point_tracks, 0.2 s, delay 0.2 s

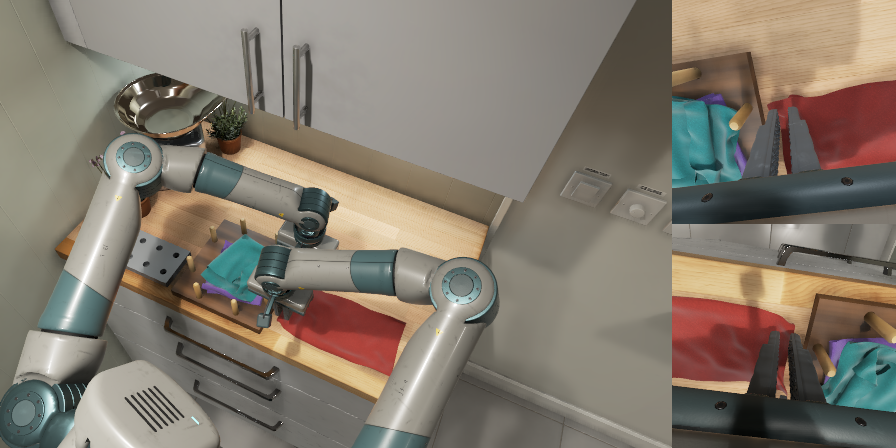R -120 201 1146, -4 47 88, -91 -39 16, 12. L -78 124 1206, -12 59 80, 91 39 -16, 12. Base. Camera 1092, 6 -61 -79
0: (280.0, 292.8, 1.040)
1: (289.1, 313.8, 1.143)
2: (276.5, 307.9, 1.148)
10: (306.3, 246.9, 1.110)
11: (308.8, 277.4, 1.203)
12: (296.9, 271.9, 1.208)
base: (0.000, 0.000, 0.000)

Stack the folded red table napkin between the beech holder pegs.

0: (280.1, 291.6, 1.037)
1: (289.2, 312.8, 1.140)
2: (276.6, 306.9, 1.145)
10: (306.6, 246.2, 1.108)
11: (308.9, 276.8, 1.200)
12: (297.0, 271.4, 1.206)
